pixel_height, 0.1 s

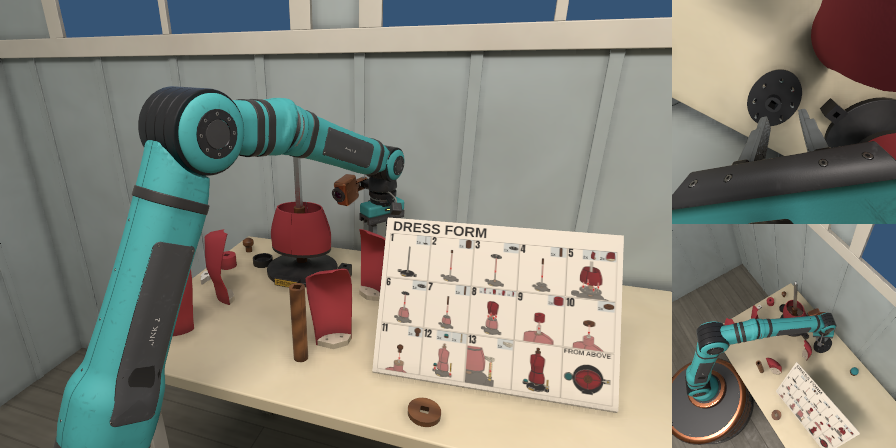R 112 487 1071, -1 100 3, -87 1 -50, 41. Base. Camera 582, -1 37 93, 100 2 0

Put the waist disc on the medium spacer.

R386249072497507500500 B500500500
